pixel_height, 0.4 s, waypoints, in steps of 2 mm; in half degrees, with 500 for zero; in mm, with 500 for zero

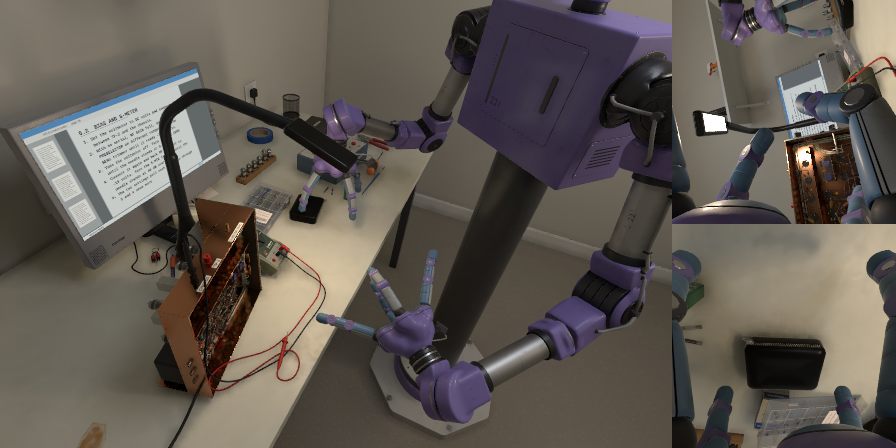R 34 699 976, -2 100 -2, -81 -3 -59, 195, tips 0 -110 179, 110 0 179, 0 109 179, -110 0 179. L 131 623 560, -46 -16 87, 26 92 30, 40, tips 0 30 179, 144 0 160, 0 -30 179, -143 0 160. Camera 1526, 4 64 77, 100 -7 0

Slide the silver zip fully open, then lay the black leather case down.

R328178443497500509500t500500500i499500500m500500500r499500500 Lt500500500i503500497m500500500r497500497
